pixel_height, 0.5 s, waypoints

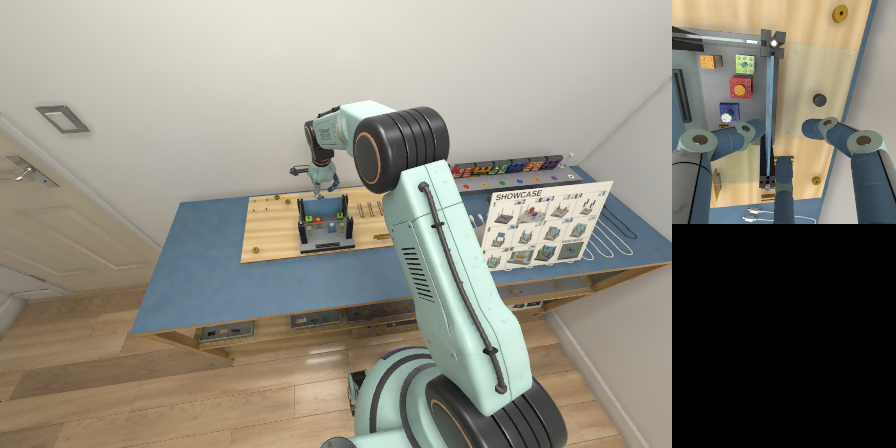R -51 583 595, -4 99 14, 31 -12 94, 40, tips 0 -28 147, 24 14 147, -24 14 146. Base. Head -7 53. Camera 764, 0 80 60, 100 0 0

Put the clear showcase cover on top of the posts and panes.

R320183158501579516499t500500500i500500500m500500500 B500500500
